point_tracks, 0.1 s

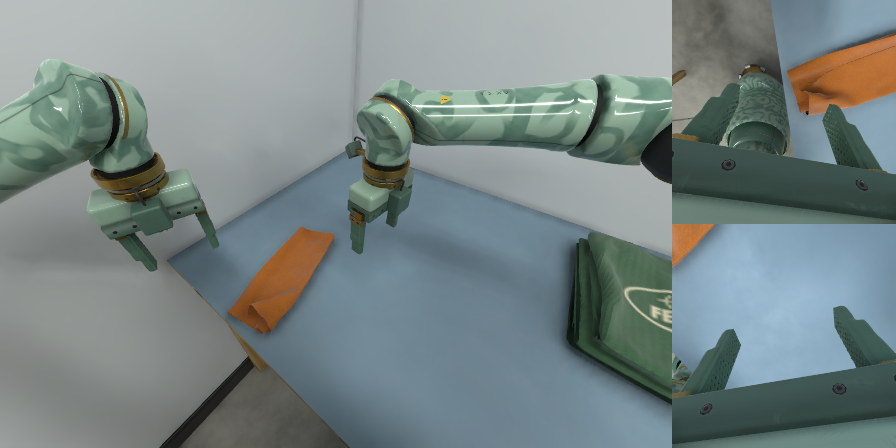R 75 16 466, 1 73 68, 72 -47 50, 90. L -241 41 390, 1 73 68, 86 -35 37, 80. Base. Head -3 43. Camera 1298, 0 -73 -68
0: (382.5, 176.8, 0.385)
1: (354.8, 246.7, 0.439)
2: (392.3, 218.1, 0.494)
10: (140.4, 185.4, 0.308)
11: (214.7, 237.2, 0.408)
12: (145.5, 262.1, 0.371)
base: (0.000, 0.000, 0.000)
head: (-0.053, 0.750)

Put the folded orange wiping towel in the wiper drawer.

0: (382.7, 176.8, 0.385)
1: (354.8, 246.6, 0.439)
2: (392.3, 218.0, 0.494)
10: (141.1, 185.3, 0.309)
11: (215.0, 237.1, 0.409)
12: (145.9, 261.9, 0.372)
base: (0.001, 0.004, 0.094)
head: (-0.056, 0.750)
